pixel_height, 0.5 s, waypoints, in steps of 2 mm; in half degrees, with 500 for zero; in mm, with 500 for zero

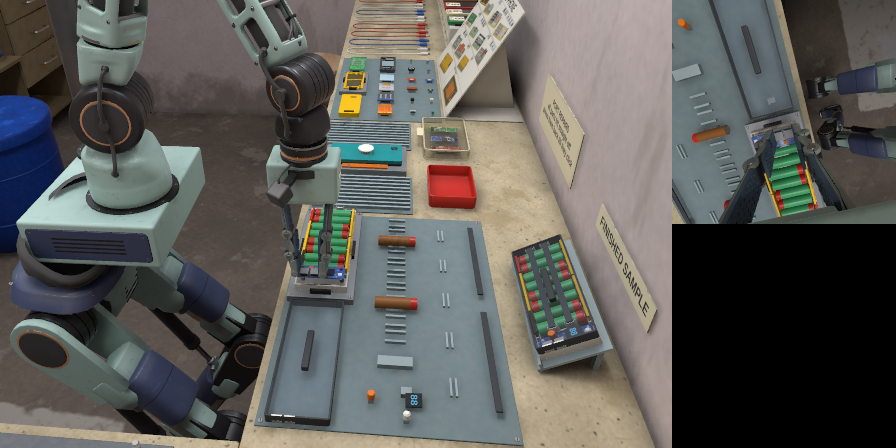R -46 555 704, 0 100 -1, -100 0 10, 28. Camera 1421, 0 57 82, 100 1 0

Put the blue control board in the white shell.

R309268425500500500472
